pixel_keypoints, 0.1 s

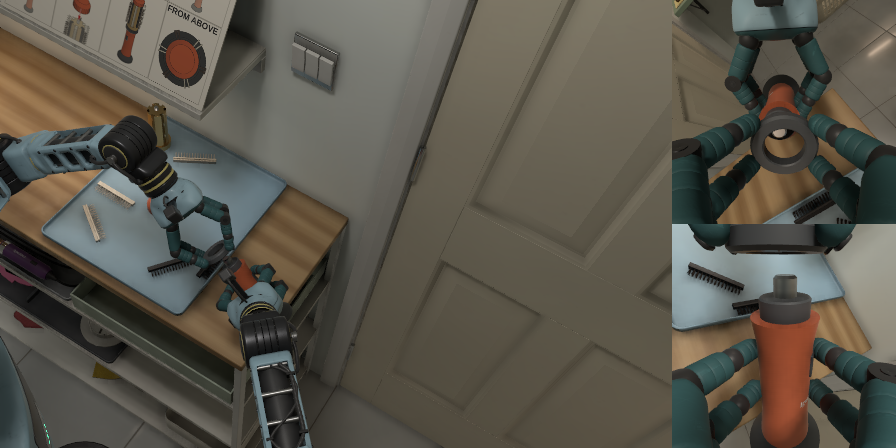R -148 109 1228, -22 -27 94, 80 -60 2, 34, tips 19 -24 130, 19 26 131, -19 25 131, -19 -24 130. L -202 40 1191, 53 74 42, -82 57 4, 35, tips 19 26 130, 19 -25 131, -19 -27 131, -19 28 131. Base. Camera 1213, 13 -56 -81

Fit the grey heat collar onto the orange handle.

R421634499404603499422583499t500530487i500453469m500455471r500544473 L335455501370546501390526501t500494498i501511498m501515496r501484496 B500500500
